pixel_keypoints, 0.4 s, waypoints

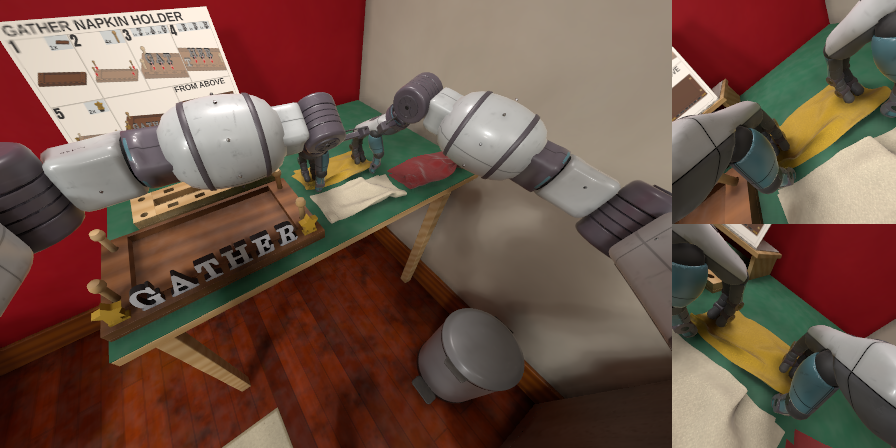R 93 -191 753, 0 66 75, -60 -60 53, 40, tips 21 27 153, 30 88 154, 6 88 154. L -60 -126 697, 0 66 75, 42 68 -60, 32, tips 21 -32 153, 30 -84 154, 6 -84 154. Base. Camera 457, 0 -67 -75

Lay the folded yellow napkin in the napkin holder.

R533353504534414506523403500t500500500i500500500m500499500 L475378502483443498475426505t500500500i500500500m500500500 B500500500
